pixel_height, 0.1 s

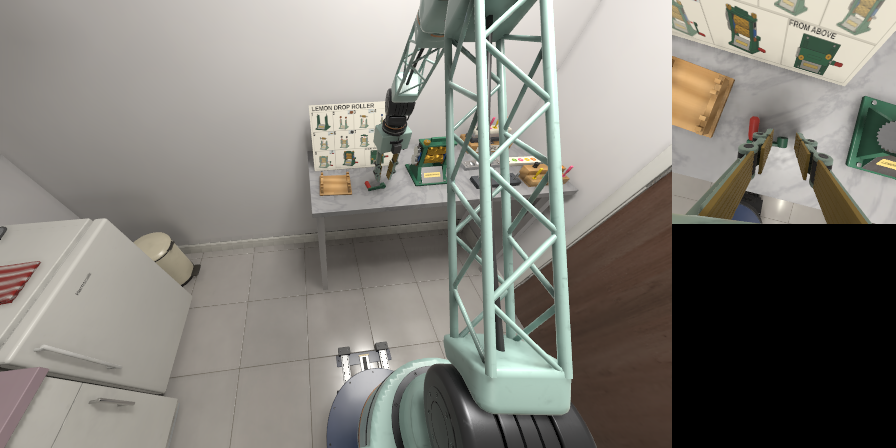R 218 675 871, 1 99 12, 96 -4 26, 42. Base. Camera 741, 0 76 65, 100 0 0

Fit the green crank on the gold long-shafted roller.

R383174067500500500500 B500500500
